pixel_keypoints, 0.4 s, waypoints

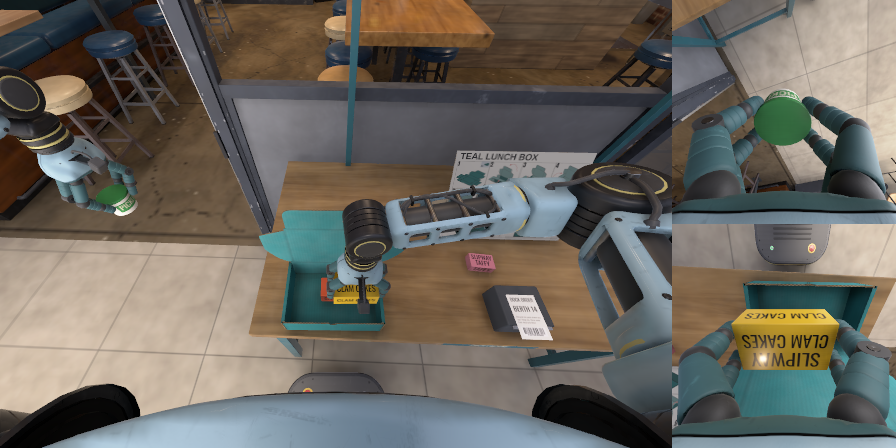R 45 135 535, 0 58 82, -100 2 -1, 93, tips 19 -53 131, 19 56 131, -19 56 131, -19 -53 132. L -480 -59 524, 0 58 81, -38 75 -54, 38, tips 18 25 131, 19 -28 131, -19 -28 131, -19 26 131. Base. Head 0 54. Camera 1519, 0 -58 -81

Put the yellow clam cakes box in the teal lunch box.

R519585669536612639498613641t500510501i500487502m500486502r500511501 L266442652296503635312483615t500491498i501513497m501514496r501486496 B500500500
